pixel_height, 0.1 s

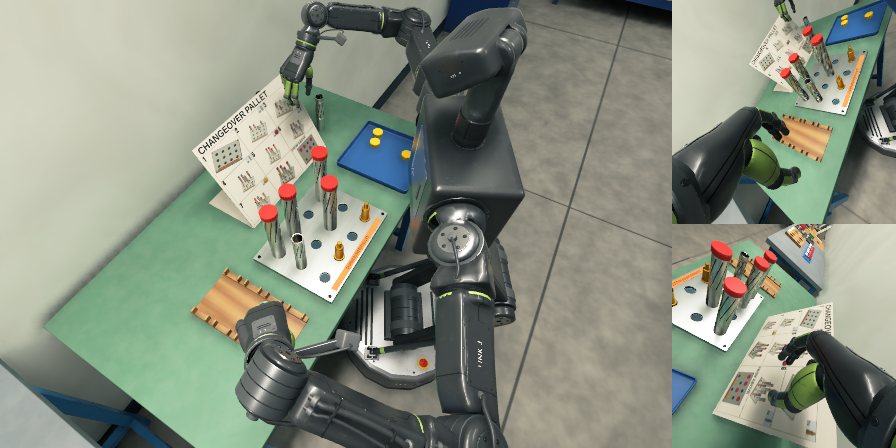R -108 721 947, 0 100 0, -56 -1 -83, 48, tips 15 15 124, 24 78 126, 6 79 126, -10 40 66, -22 39 60. L -98 641 188, 0 100 0, 36 1 -93, 52, tips 15 -14 124, 24 -80 125, 6 -80 125, -10 -40 66, -22 -39 59. Base. Camera 977, 0 83 56, 100 0 0

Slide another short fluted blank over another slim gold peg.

R307087250501502499501t500500500i500500500r500500500l500500500 L280338336500500500501t500500499i500500500m501500501r500500500l500500500 B500500500
